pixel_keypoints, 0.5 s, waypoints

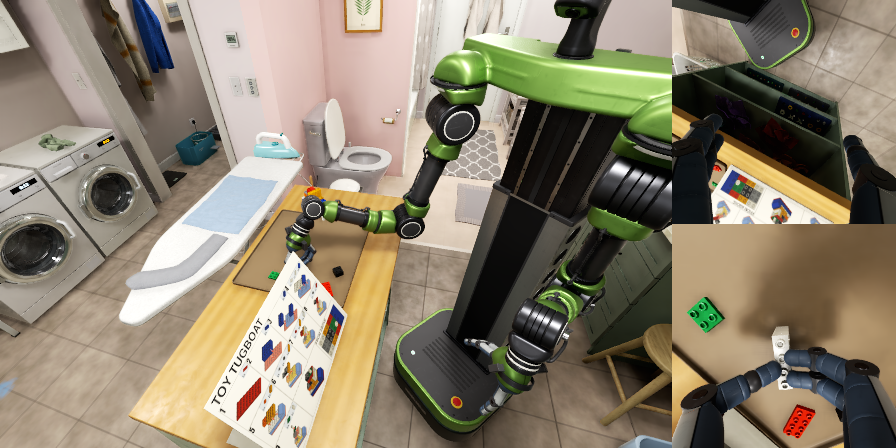R -128 148 1130, 2 78 62, 76 -41 49, 3, tips 0 -11 131, 12 9 132, -12 9 131. L 345 364 738, -19 50 84, -4 85 -52, 126, tips 0 75 145, 12 -74 147, -12 -74 147. Base. Camera 880, -6 -76 -65

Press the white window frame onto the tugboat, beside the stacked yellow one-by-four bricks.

R460514486463552489465550484t500512491i500490494m500492495 L674715500 B500500500
